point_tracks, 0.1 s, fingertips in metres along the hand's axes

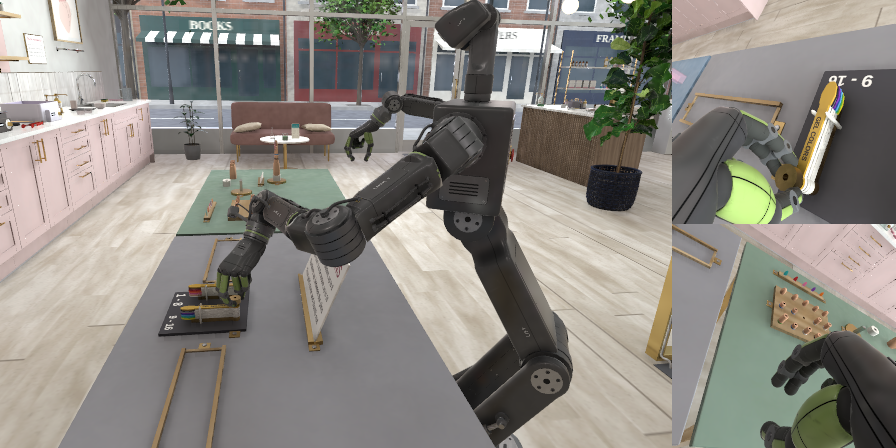R 84 -239 1635, -2 95 32, -98 -8 16, 33, tips 15 23 124, 24 70 126, 6 71 125, -10 40 66, -22 39 60. L -229 168 1044, -2 95 31, 56 -25 79, 16, tips 15 -33 123, 24 -64 125, 5 -64 125, -10 -43 56, -22 -42 51. Base. Camera 561, 2 -95 -32
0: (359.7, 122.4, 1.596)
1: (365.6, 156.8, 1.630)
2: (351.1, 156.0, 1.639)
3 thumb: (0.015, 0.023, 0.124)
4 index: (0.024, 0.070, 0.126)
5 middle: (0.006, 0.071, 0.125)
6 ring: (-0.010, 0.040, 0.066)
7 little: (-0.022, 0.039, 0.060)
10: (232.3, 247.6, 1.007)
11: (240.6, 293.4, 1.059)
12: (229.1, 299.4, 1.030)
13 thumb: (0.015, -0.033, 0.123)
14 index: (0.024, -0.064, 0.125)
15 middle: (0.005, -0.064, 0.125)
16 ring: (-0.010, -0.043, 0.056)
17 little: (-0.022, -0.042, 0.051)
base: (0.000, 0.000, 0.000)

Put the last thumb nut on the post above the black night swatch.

0: (359.9, 122.4, 1.596)
1: (365.8, 156.8, 1.630)
2: (351.2, 156.0, 1.639)
3 thumb: (0.014, 0.022, 0.124)
5 middle: (0.006, 0.070, 0.125)
7 little: (-0.021, 0.039, 0.060)
10: (231.7, 247.8, 1.004)
11: (238.8, 295.5, 1.048)
12: (229.7, 297.5, 1.038)
13 thumb: (0.017, -0.055, 0.114)
14 index: (0.022, -0.052, 0.121)
15 middle: (0.005, -0.052, 0.120)
16 ring: (-0.010, -0.043, 0.055)
17 little: (-0.021, -0.041, 0.052)
